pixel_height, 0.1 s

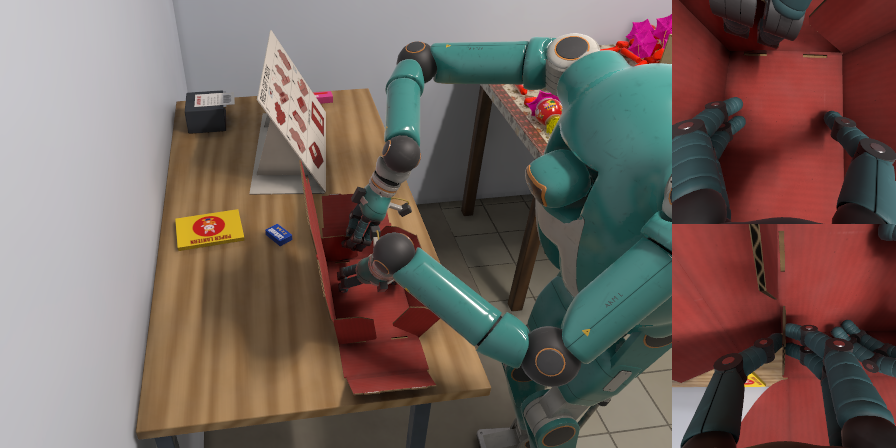R 28 854 1016, -41 91 -3, 14 3 -99, 0, tips 0 -8 145, 12 8 147, -12 6 145. L 67 893 933, -13 82 56, 99 6 14, 90, tips 0 55 146, 12 -53 147, -12 -52 147. Base. Camera 915, 0 62 78, 100 0 0

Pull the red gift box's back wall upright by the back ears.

R352243053500500500500t500514493i500487494m500493497 L368285011499499498499t500496500i500499500m500495500 B500500500
